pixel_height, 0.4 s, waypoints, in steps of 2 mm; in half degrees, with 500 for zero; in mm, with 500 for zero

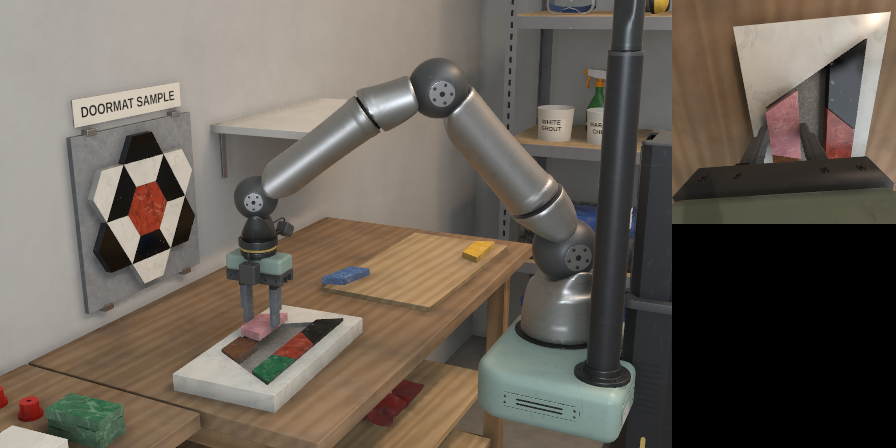R -145 579 1418, 0 100 0, 91 0 -42, 44. Camera 1490, -1 28 96, 100 2 0

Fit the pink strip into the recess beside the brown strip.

R261321450501501501490
